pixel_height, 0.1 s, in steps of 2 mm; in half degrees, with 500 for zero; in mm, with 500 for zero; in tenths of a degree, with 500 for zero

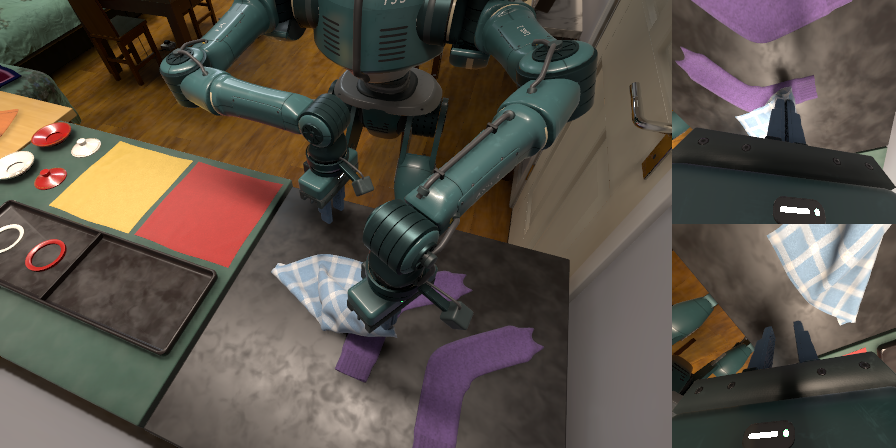R -34 549 451, 0 100 0, -59 0 -81, 28. L 49 522 219, -1 100 0, -81 -1 -59, 2. Base. Camera 1414, -4 79 61, 100 5 0

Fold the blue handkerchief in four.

R350224427499526499500 L386317446500500500502 B500500500
